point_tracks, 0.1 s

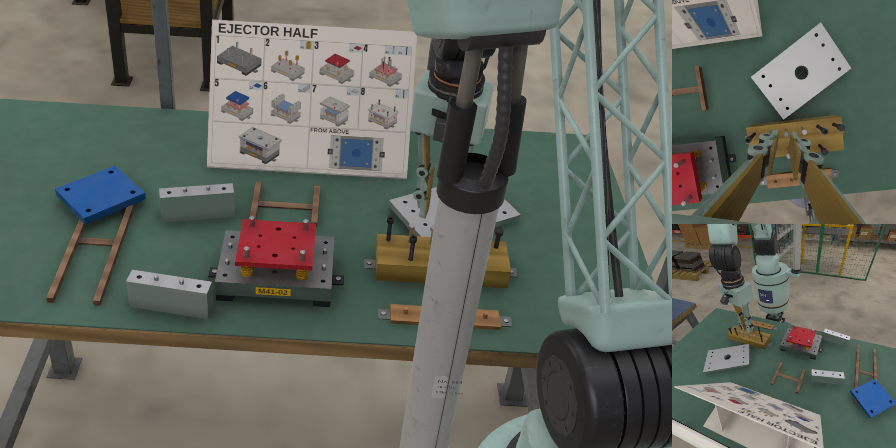R 177 -34 1558, -7 78 62, 96 23 -18, 21. Base. Camera 1069, 5 -78 -63
0: (443.7, 147.7, 1.483)
1: (422.7, 201.3, 1.562)
2: (445.3, 206.5, 1.554)
base: (0.000, 0.000, 0.000)

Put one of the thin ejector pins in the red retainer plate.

0: (444.4, 147.9, 1.485)
1: (424.4, 201.5, 1.563)
2: (447.1, 206.4, 1.555)
